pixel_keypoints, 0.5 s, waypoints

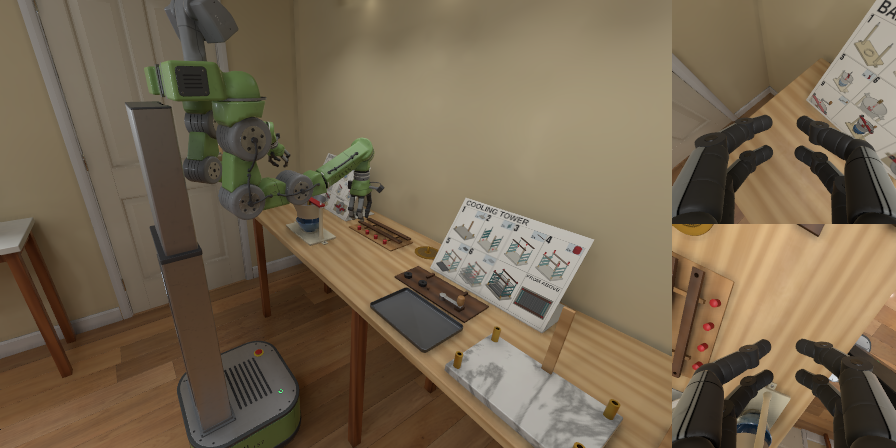R 94 -32 1252, 0 91 41, -47 36 -80, 25, tips 19 -20 147, 18 20 147, -18 20 146, -18 -20 147. L -294 -332 1730, 14 43 89, 98 9 -20, 24, tips 18 20 147, 18 -20 146, -18 -20 146, -18 20 147. Base. Camera 668, 1 -91 -41

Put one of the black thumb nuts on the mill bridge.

R565488424562530429562538423t500500500i500500500m500500501r500500500 L438386500450407499440407501t500500500i500500500m500500500r500500500 B500500500
